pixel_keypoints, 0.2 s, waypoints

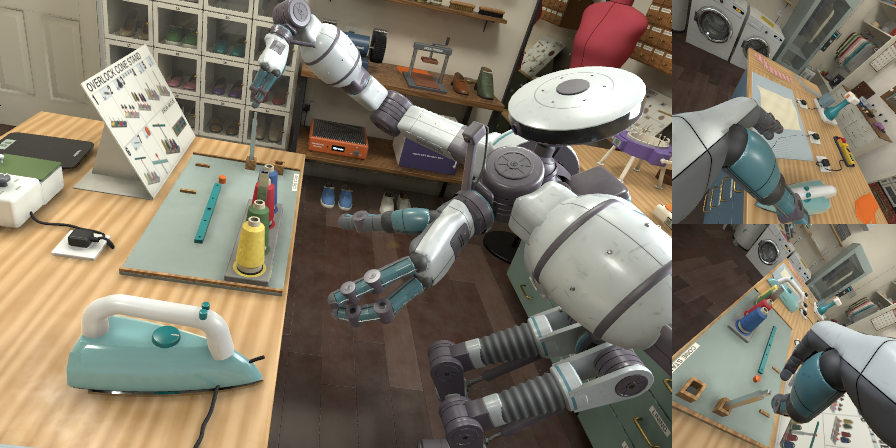R -212 -340 1322, -48 78 40, -4 44 -90, 12, tips 21 35 153, 23 81 155, 9 54 93. L 15 46 634, -96 16 25, 7 -69 72, 119, tips 21 14 152, 30 -130 154, 6 -130 154. Base. Camera 1523, 18 -84 -51

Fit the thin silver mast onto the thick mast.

R440258504t500500500i500500500m500501500 L602531500 B500500500
